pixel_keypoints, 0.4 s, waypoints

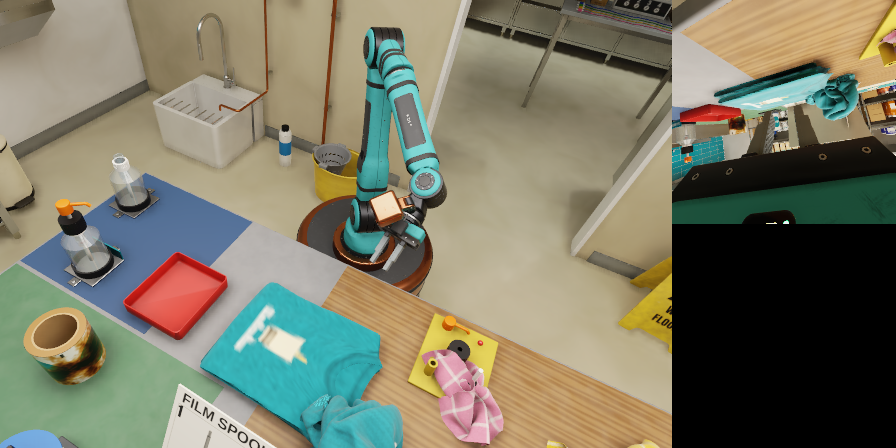R 111 95 1024, -55 83 -8, 79 49 -37, 28. Base. Camera 917, 9 -69 -71

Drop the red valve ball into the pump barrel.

R627539488597597483615611487 B500500500
